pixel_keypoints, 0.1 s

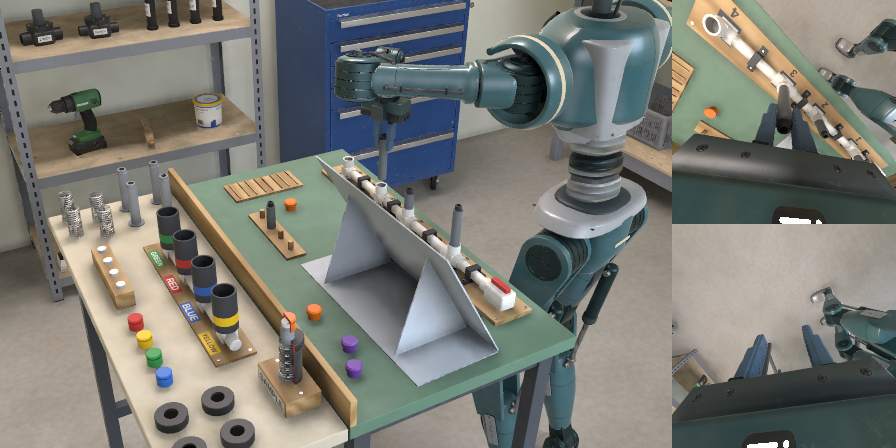R 642 -317 2151, 0 86 51, 46 46 -76, 50. L 116 -194 1892, -2 85 52, 85 28 -43, 20. Base. Camera 997, 1 -85 -52

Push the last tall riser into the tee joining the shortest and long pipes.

R737265500 L549318503550388505542385501 B500500500
